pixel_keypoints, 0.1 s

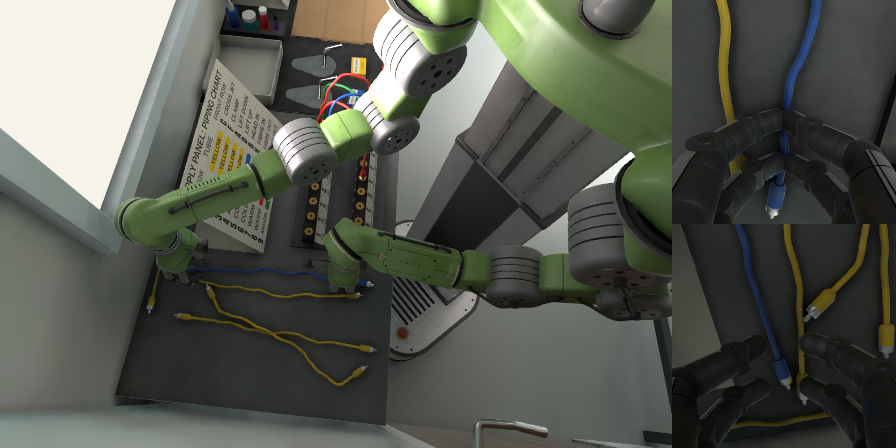R -326 97 934, 2 41 91, -27 88 -38, 22, tips 18 -19 146, 18 19 147, -18 19 146, -18 -19 146. L 13 134 985, -4 39 92, 4 -92 40, 0, tips 18 4 147, 18 -6 148, -18 -6 147, -18 6 147. Base. Camera 1776, 3 -39 -92

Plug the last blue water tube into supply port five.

R338534500t500500500i500500500m500500500r500500500 L512555502510572502509583502t500464473i500548458m500547459r500454460 B500500500
